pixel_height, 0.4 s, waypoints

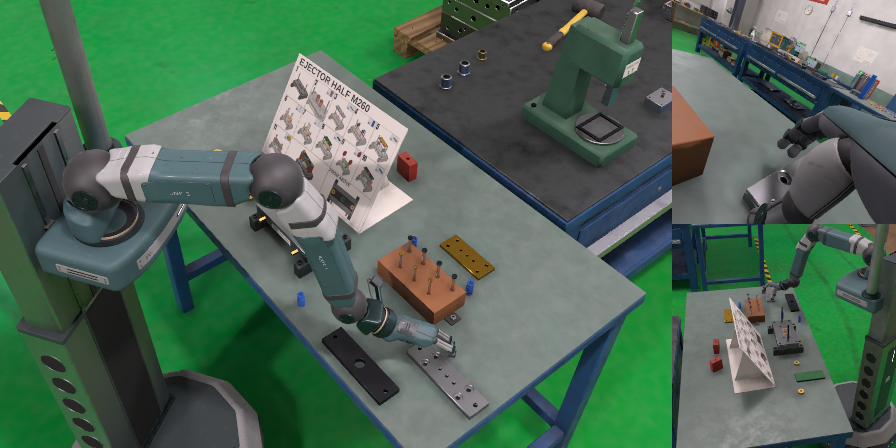R 201 1383 948, 39 90 18, 85 -28 -44, 71, tips 15 3 124, 24 89 126, 6 89 125. Base. Camera 1411, 0 72 69, 100 1 0

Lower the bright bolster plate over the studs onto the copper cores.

R430338053500500499494t496506500i500500500m500500500 B500500500
